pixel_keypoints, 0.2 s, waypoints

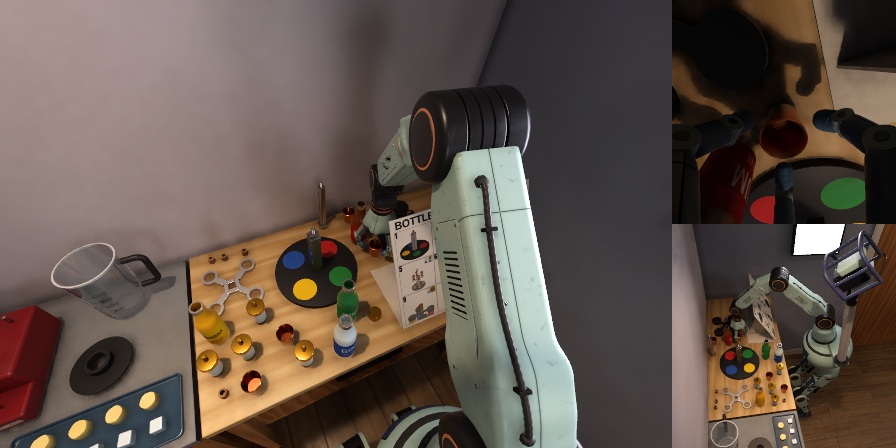R 124 61 847, 1 68 73, -44 66 -61, 59, tips 0 -38 147, 32 19 147, -32 19 146. Base. Camera 712, 0 -68 -73

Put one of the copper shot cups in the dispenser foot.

R543490507543517506534543506t500500500i500500500m500500500 B500500500
